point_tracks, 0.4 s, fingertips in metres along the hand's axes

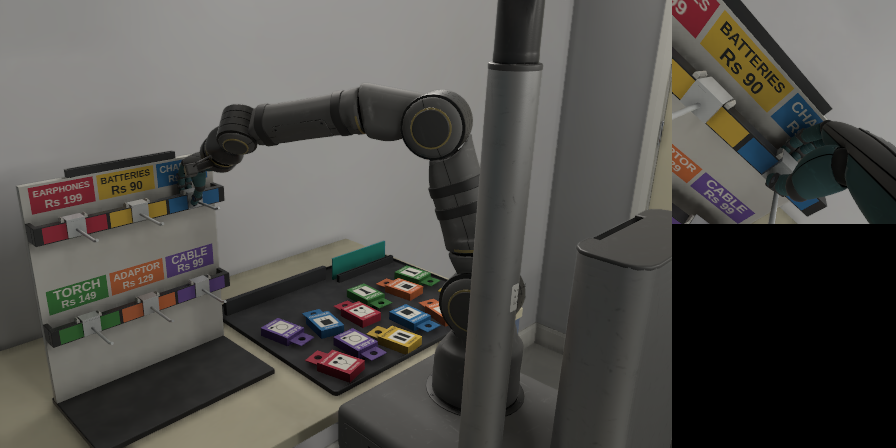R -259 -46 1137, -18 83 54, -61 -52 60, 28, tips 14 36 104, 18 76 105, 3 76 105. Base. Camera 682, 0 -94 -34
0: (196.8, 138.8, 1.073)
1: (199.3, 204.5, 1.123)
2: (187.0, 191.5, 1.152)
3 thumb: (0.014, 0.036, 0.104)
4 index: (0.018, 0.076, 0.105)
5 middle: (0.003, 0.076, 0.105)
base: (0.000, 0.000, 0.000)

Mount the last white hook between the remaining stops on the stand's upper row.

0: (196.9, 138.8, 1.072)
1: (199.7, 204.8, 1.122)
2: (186.8, 191.2, 1.152)
3 thumb: (0.018, 0.033, 0.104)
